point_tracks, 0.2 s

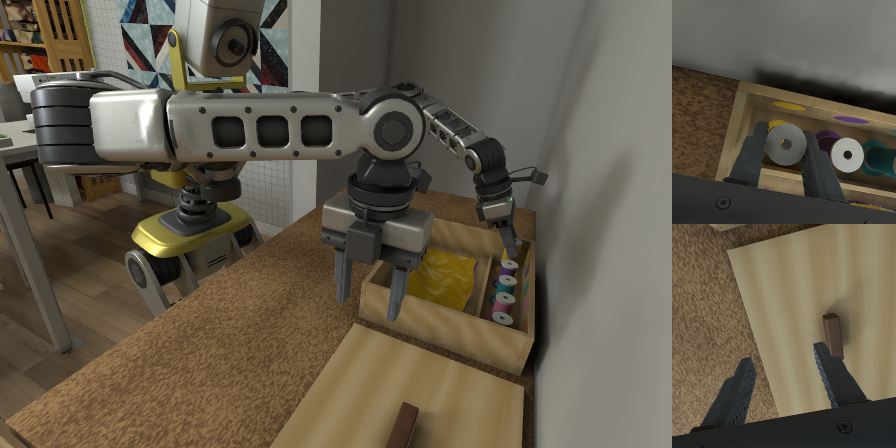R 39 91 437, -5 89 45, 89 24 -38, 55. L 379 51 776, 38 90 21, -45 38 -81, 30. Base. Camera 1241, 5 -89 -44
0: (377.2, 207.8, 0.384)
1: (339.5, 288.8, 0.452)
2: (396.9, 308.5, 0.423)
10: (495.6, 195.3, 0.750)
11: (511.0, 251.8, 0.755)
12: (512.2, 241.7, 0.796)
base: (0.000, 0.000, 0.000)

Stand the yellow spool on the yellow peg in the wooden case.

10: (494.9, 197.8, 0.753)
11: (510.3, 253.5, 0.760)
12: (511.5, 244.5, 0.796)
